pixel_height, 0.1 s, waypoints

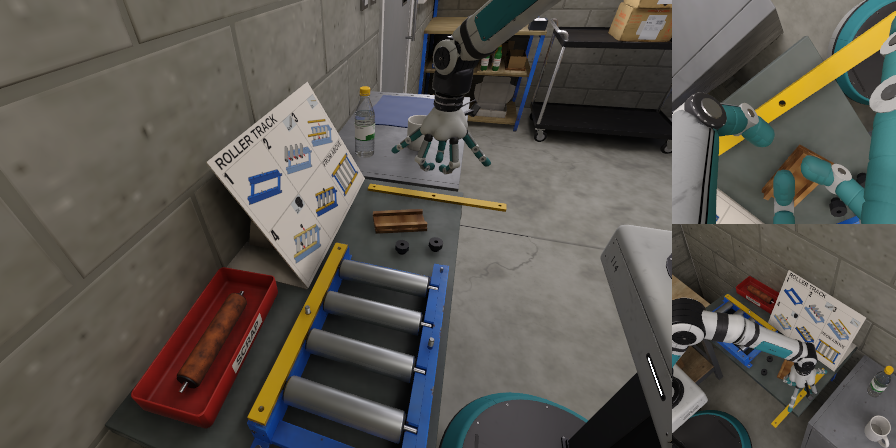R 225 430 731, -1 100 1, -34 0 -94, 31, tips 0 -26 133, 110 -36 132, 13 18 130, -13 18 130, -112 -36 130. Base. Camera 527, -3 63 77, 100 5 0

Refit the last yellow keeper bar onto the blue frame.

R434183047500500499507t500499500i504499496m502503503r497503503l498500499 B500500500
